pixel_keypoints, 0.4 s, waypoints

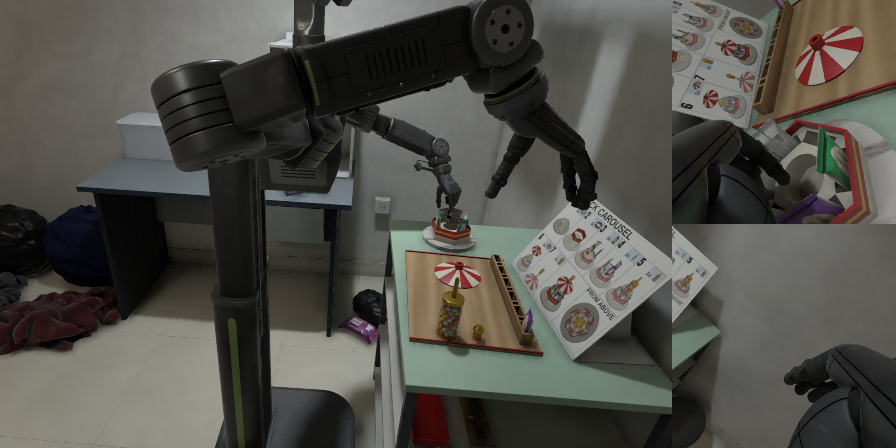R 241 -37 535, -5 89 46, 100 6 -1, 81, tips 13 -10 103, 18 89 104, 3 90 105, -11 90 102, -24 88 86. L 371 -54 1503, -4 87 50, -48 -45 75, 25, tips 13 -14 105, 13 -65 106, 6 -37 62, -8 -33 55, -18 -33 50. Base. Camera 720, 5 -89 -45

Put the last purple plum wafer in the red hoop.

R722303500654449500736457500 L623425448610471450623481446t500500500i500500500m500500500r500500500l500500500 B500500500
